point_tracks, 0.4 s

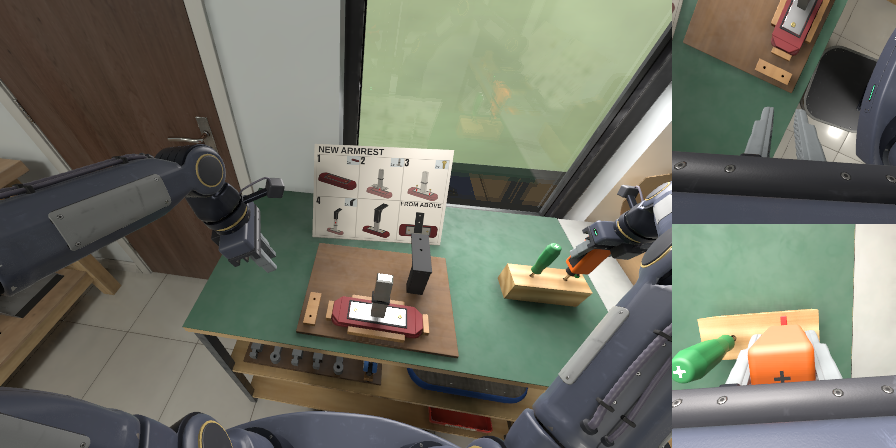R 612 74 696, 4 48 87, 99 9 -9, 42. L -128 68 545, 31 62 72, 19 70 -68, 21. Base. Camera 718, 0 -70 -71
0: (628.8, 230.7, 0.591)
1: (572.7, 252.1, 0.699)
2: (599.9, 254.6, 0.693)
10: (232.4, 219.0, 0.458)
11: (268.2, 267.3, 0.531)
12: (267.6, 250.5, 0.559)
base: (0.000, 0.000, 0.000)

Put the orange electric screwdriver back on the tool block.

0: (627.8, 231.3, 0.593)
1: (566.8, 252.1, 0.701)
2: (604.6, 255.8, 0.693)
10: (232.3, 219.1, 0.458)
11: (268.1, 267.3, 0.531)
12: (267.5, 250.5, 0.559)
